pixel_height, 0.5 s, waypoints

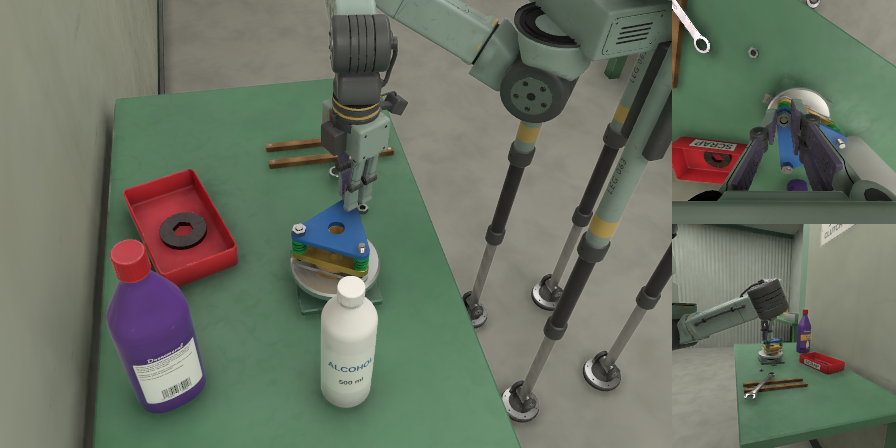R 36 673 696, 0 100 0, 61 0 -79, 17. Base. Camera 816, 1 73 68, 100 -2 0

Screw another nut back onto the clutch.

R351191143500619500495 B500500500
